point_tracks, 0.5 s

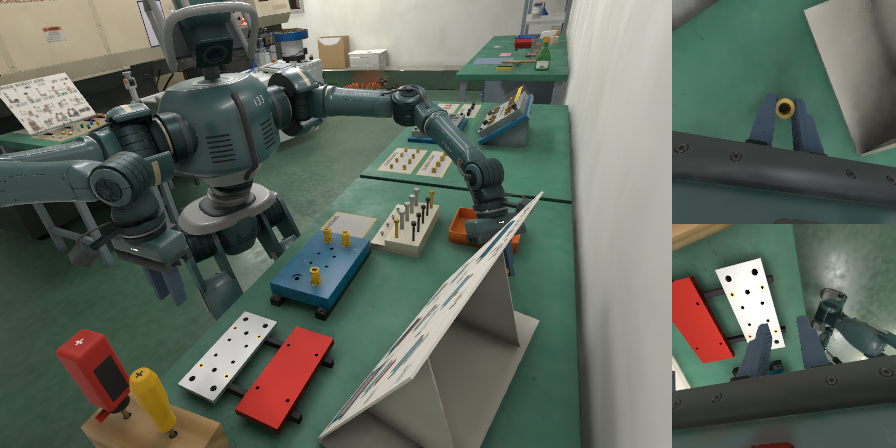R -273 115 630, 8 85 52, -89 -17 41, 29. L 352 101 803, 21 98 6, -96 22 -19, 18. Base. Camera 565, -9 -85 -52
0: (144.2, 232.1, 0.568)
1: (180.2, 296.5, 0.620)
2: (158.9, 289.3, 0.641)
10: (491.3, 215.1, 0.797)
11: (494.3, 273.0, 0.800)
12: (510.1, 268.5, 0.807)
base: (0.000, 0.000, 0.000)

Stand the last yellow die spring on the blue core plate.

0: (144.2, 232.0, 0.568)
1: (180.2, 296.4, 0.620)
2: (158.9, 289.3, 0.641)
10: (485.9, 200.7, 0.784)
11: (490.1, 259.3, 0.788)
12: (503.9, 255.5, 0.794)
